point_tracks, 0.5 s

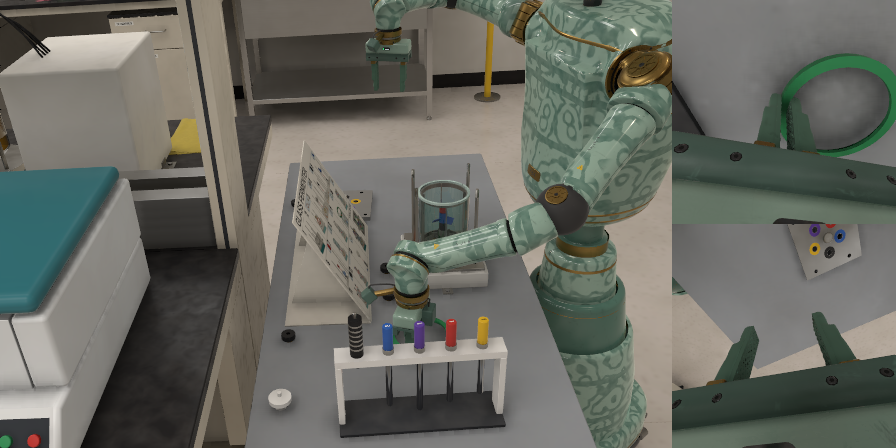R 141 -365 1896, 6 86 50, -96 -9 28, 60. L 156 254 1459, 7 87 49, 35 -48 80, 8. Base. Camera 982, -6 -87 -50
0: (387.4, 39.9, 1.836)
1: (403.3, 85.5, 1.885)
2: (373.7, 84.3, 1.907)
10: (410.7, 299.9, 1.401)
11: (413.6, 343.8, 1.471)
12: (409.9, 352.4, 1.448)
base: (0.000, 0.000, 0.000)

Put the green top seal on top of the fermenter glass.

0: (387.5, 39.8, 1.836)
1: (403.3, 85.5, 1.885)
2: (373.8, 84.2, 1.907)
10: (413.2, 244.9, 1.373)
11: (415.3, 293.4, 1.440)
12: (412.7, 299.1, 1.424)
base: (0.000, 0.000, 0.001)
